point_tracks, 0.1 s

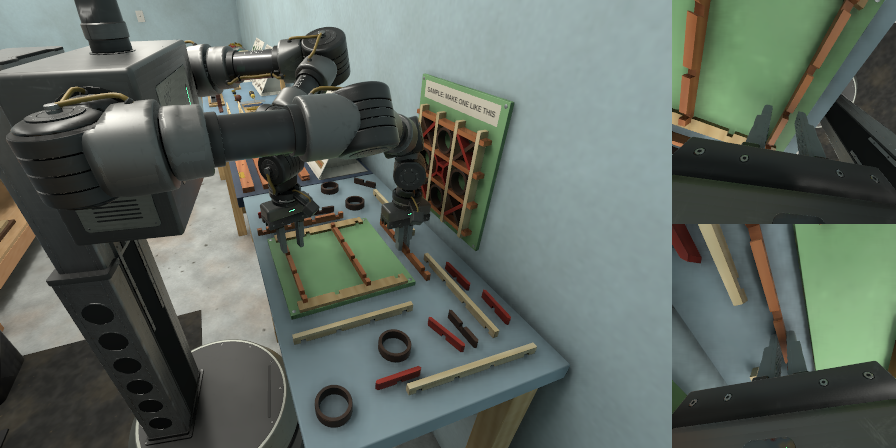R 171 52 898, 3 83 55, -95 20 -25, 9. L -105 48 835, 3 84 55, -85 32 -43, 32. Base. Camera 563, -3 -83 -55
0: (405.3, 202.9, 0.832)
1: (406.6, 242.0, 0.902)
2: (396.4, 244.4, 0.895)
10: (285.4, 199.5, 0.770)
11: (281.1, 247.0, 0.824)
12: (300.7, 239.5, 0.847)
base: (0.000, 0.000, 0.000)

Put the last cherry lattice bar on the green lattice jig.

0: (405.5, 201.2, 0.830)
1: (405.2, 240.8, 0.899)
2: (398.2, 242.5, 0.894)
10: (287.7, 189.0, 0.797)
11: (285.1, 236.9, 0.847)
12: (300.6, 227.4, 0.879)
